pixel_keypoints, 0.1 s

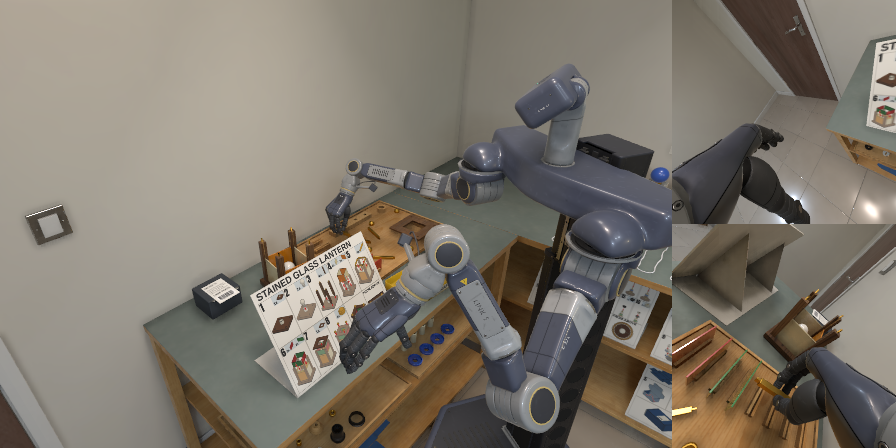R 18 23 1646, 3 87 49, -67 38 -63, 4, tips 15 36 124, 24 55 125, 6 55 125, -10 42 56, -22 42 51. L 75 231 801, 5 87 49, 96 -17 20, 96, tips 15 12 123, 21 -106 124, 4 -106 125, -13 -107 122, -28 -104 102. Base. Camera 963, -4 -87 -49

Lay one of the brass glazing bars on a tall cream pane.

R493459471496503469493504473t502513496i498493498m499493497r500501499l500500500 L539609500 B500500500
